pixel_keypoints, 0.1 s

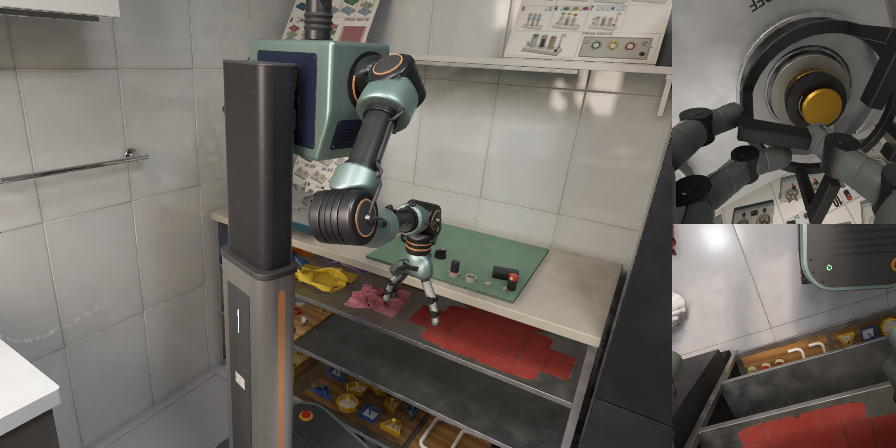R 186 202 1158, -4 94 34, -65 -29 71, 126, tips 0 -75 146, 12 74 147, -12 74 147. L -247 -225 1994, -8 87 49, -39 -48 79, 22, tips 0 21 145, 12 -33 147, -12 -2 140. Base. Camera 1446, 5 -94 -34

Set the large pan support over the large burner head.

R579555500i500500500m500500500 L441385502440422500441426506t500477490i500535487m500500500 B500500500
